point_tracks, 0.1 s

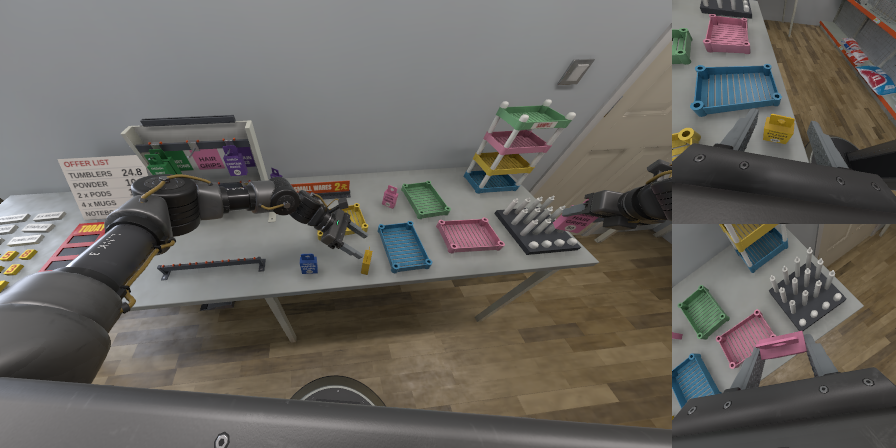R 634 -23 575, 18 12 98, 95 24 -20, 53. L 77 63 688, 80 53 28, -27 73 -63, 69. Base. Camera 689, 0 -65 -76
0: (634.2, 204.7, 0.458)
1: (565.1, 210.7, 0.583)
2: (598.6, 217.5, 0.568)
10: (328.4, 222.7, 0.655)
11: (357.0, 255.5, 0.660)
12: (362.7, 232.6, 0.716)
base: (0.000, 0.000, 0.000)

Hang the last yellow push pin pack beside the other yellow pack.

0: (634.3, 204.6, 0.458)
1: (565.6, 210.8, 0.582)
2: (598.1, 217.3, 0.568)
10: (329.2, 224.8, 0.660)
11: (357.5, 257.2, 0.666)
12: (363.2, 234.3, 0.722)
